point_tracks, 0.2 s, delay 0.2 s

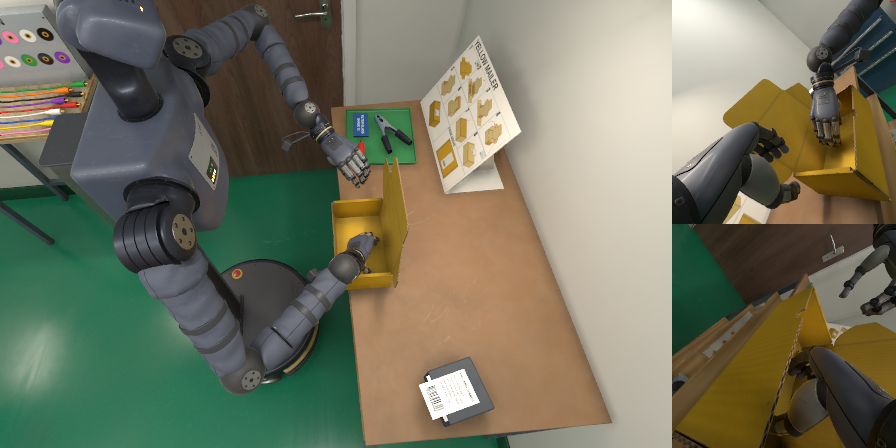R 92 101 1139, 48 41 78, -6 -87 49, 67, tips 14 6 124, 19 87 125, 4 89 125, -13 90 121, -27 92 108. L 48 -126 1118, 48 66 57, -44 -38 81, 44, tips 15 -17 125, 21 -76 125, 4 -76 125, -12 -77 122, -28 -79 110. Base. Camera 1901, -4 -51 -86
0: (348.0, 242.5, 1.046)
1: (368.2, 271.8, 1.117)
2: (365.4, 244.5, 1.160)
3: (0.014, 0.006, 0.124)
4: (0.019, 0.087, 0.125)
5: (0.004, 0.089, 0.125)
6: (-0.013, 0.090, 0.121)
7: (-0.027, 0.092, 0.108)
10: (331.4, 146.0, 1.049)
11: (346.8, 175.5, 1.144)
12: (357.5, 182.0, 1.092)
13: (0.015, -0.017, 0.125)
14: (0.021, -0.076, 0.125)
15: (0.004, -0.076, 0.125)
16: (-0.012, -0.077, 0.122)
17: (-0.028, -0.079, 0.110)
base: (0.000, 0.000, 0.000)

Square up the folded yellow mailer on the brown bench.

0: (348.6, 243.8, 1.052)
1: (368.3, 273.7, 1.122)
2: (365.5, 246.4, 1.167)
3: (0.015, 0.006, 0.125)
4: (0.021, 0.089, 0.126)
5: (0.004, 0.088, 0.125)
7: (-0.028, 0.092, 0.108)
10: (338.9, 129.0, 1.070)
11: (345.7, 170.3, 1.135)
12: (362.6, 167.9, 1.091)
14: (0.021, -0.077, 0.125)
